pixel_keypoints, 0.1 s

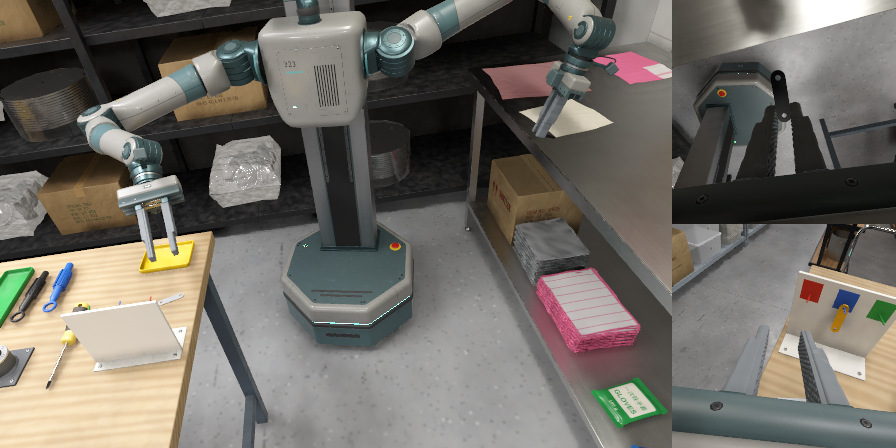R -362 58 945, 34 85 -40, -94 29 -18, 35. L 552 -253 1222, -21 77 61, 0 62 -78, 15. Base. Camera 736, -12 -77 -63

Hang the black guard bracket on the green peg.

R324457505352518512327531508 L708307480680369484678364475 B500500500
